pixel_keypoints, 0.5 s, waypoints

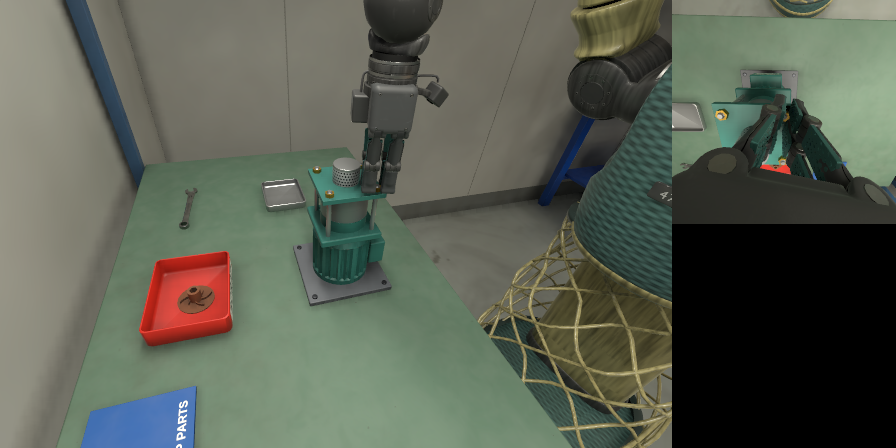R 66 -69 504, -4 79 61, 2 61 -79, 8. Camera 1234, 5 -79 -61

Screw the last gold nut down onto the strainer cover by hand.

R551315498546430486536434513
